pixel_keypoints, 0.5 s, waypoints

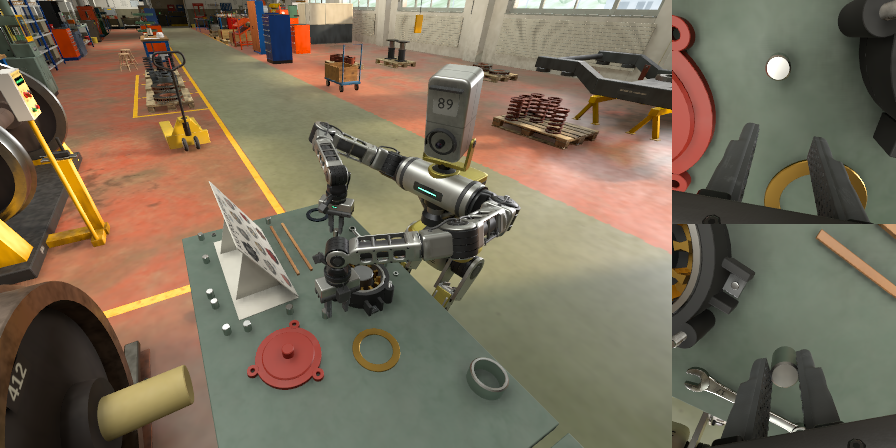R 0 19 1086, -1 82 58, -96 -18 23, 21. L 3 239 869, -1 82 57, 91 -24 35, 40. Base. Camera 774, 0 -82 -58

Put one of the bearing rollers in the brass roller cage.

R531491423533537428524535427 L500580500 B500500500
